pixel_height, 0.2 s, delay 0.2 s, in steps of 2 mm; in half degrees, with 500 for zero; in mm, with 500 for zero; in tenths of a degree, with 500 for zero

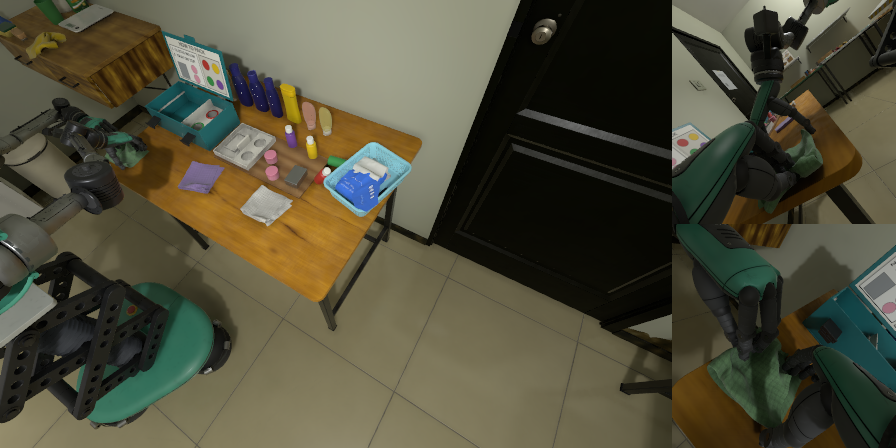R -820 797 801, -2 100 -4, 24 5 97, 82, tips 15 -2 124, 21 95 125, 4 95 125, -12 96 121, -28 95 107. L -892 789 843, 50 82 -27, -72 57 39, 0, tips 15 -37 125, 22 -52 126, 4 -52 125, -13 -47 122, -28 -49 109. Base. Camera 1528, -6 86 51, 100 7 0

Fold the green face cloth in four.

R129156365499500500499t500500500i500499500m500500500r500499500l500501500 L113146371500500500527t499516500i499481500m499484500r499475500l501474500 B500500500
